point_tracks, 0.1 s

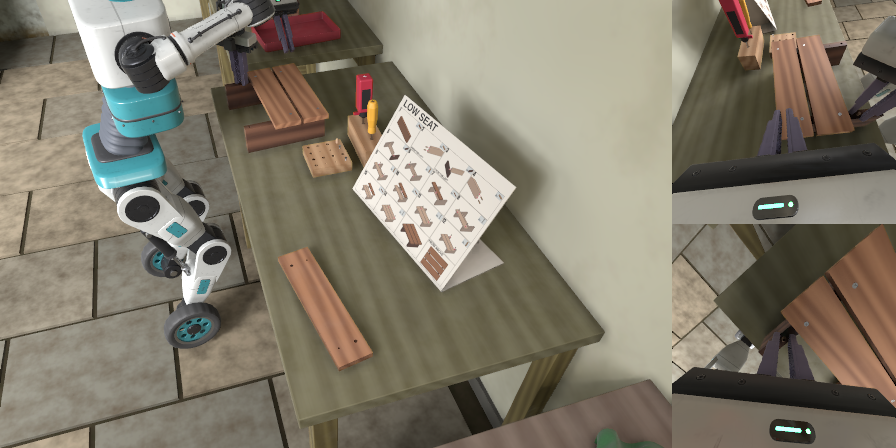R -313 -477 1774, 0 72 70, 88 33 -33, 16. L -157 -585 1782, 26 97 3, -93 26 -27, 9. Base. Camera 998, 0 -71 -70
0: (235.7, 44.8, 1.690)
1: (235.9, 77.8, 1.780)
2: (244.9, 80.4, 1.768)
10: (278.3, 12.0, 1.779)
11: (283.5, 47.9, 1.778)
12: (291.9, 46.4, 1.786)
base: (0.000, 0.000, 0.000)

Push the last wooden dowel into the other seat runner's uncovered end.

0: (235.4, 40.7, 1.680)
1: (235.1, 74.0, 1.771)
2: (245.4, 76.9, 1.757)
10: (278.3, 12.0, 1.779)
11: (283.5, 48.0, 1.779)
12: (292.0, 46.5, 1.787)
